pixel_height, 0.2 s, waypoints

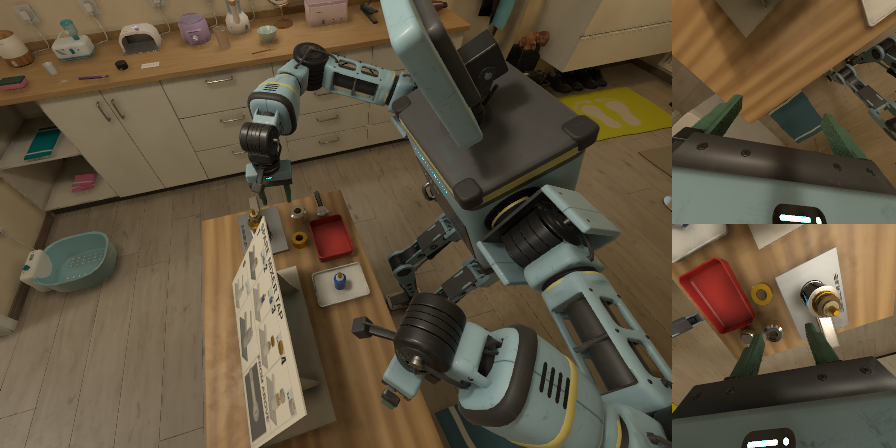R -189 646 582, 0 100 1, -99 0 -12, 58. L 103 586 120, 0 100 0, 57 0 82, 110. Base. Camera 825, -2 80 60, 100 3 0

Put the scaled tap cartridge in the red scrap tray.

R253203173501593501500 L403368239 B500500500
